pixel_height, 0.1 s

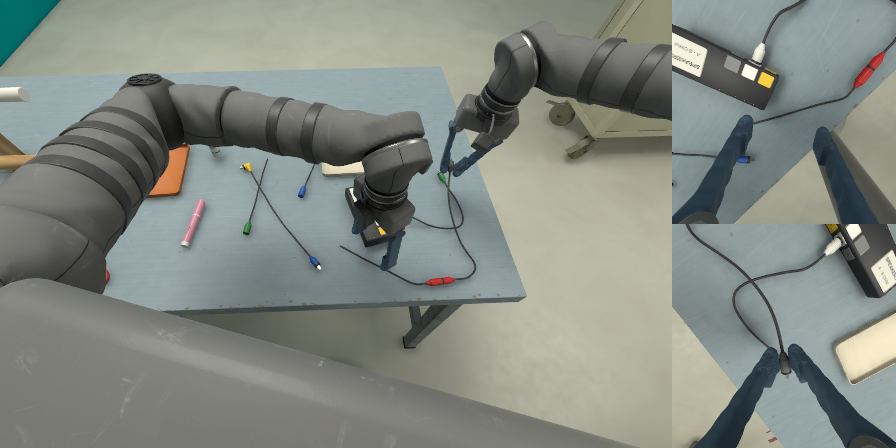R 255 516 469, -13 99 4, -96 -14 25, 12. L 73 530 284, 1 100 -1, 54 -1 -84, 78. Camera 612, 0 85 53, 100 0 0

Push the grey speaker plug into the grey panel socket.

R451166096500500500488 L370236078500457501500
